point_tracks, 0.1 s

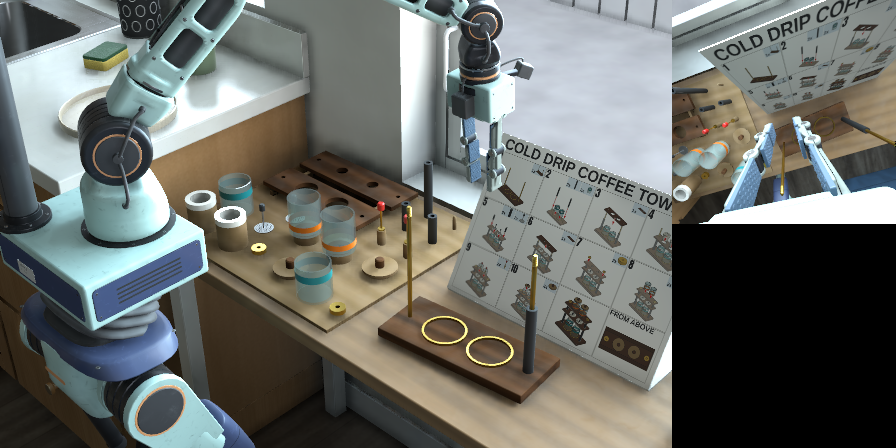R 246 -85 1774, 11 82 56, 64 37 -67, 33. Base. Camera 1881, -4 -85 -53
0: (480.3, 108.9, 1.707)
1: (471.0, 166.8, 1.792)
2: (494.5, 177.7, 1.756)
base: (0.000, 0.000, 0.000)

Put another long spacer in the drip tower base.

0: (469.2, 98.8, 1.756)
1: (459.8, 155.7, 1.841)
2: (482.6, 166.2, 1.806)
